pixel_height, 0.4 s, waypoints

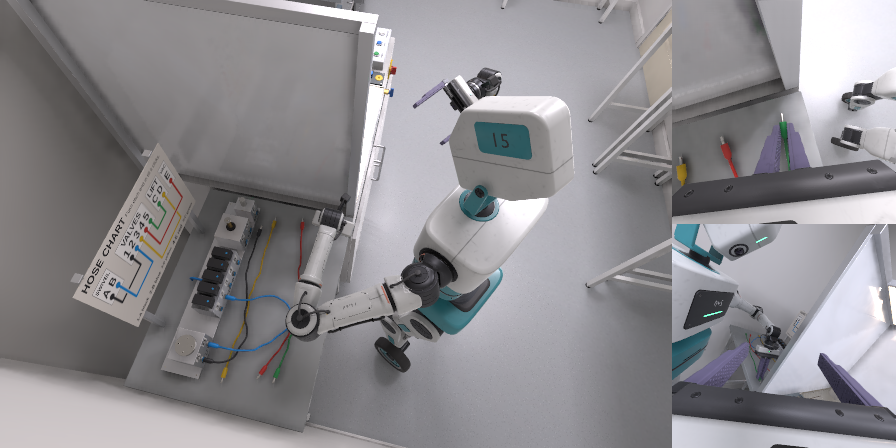R 299 890 794, -77 7 -64, -61 -39 69, 128. L 10 1219 593, 5 94 34, 94 7 -33, 12. Base. Camera 1243, 1 89 45, 100 -1 0

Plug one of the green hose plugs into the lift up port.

R430122353 L321225077500448498488
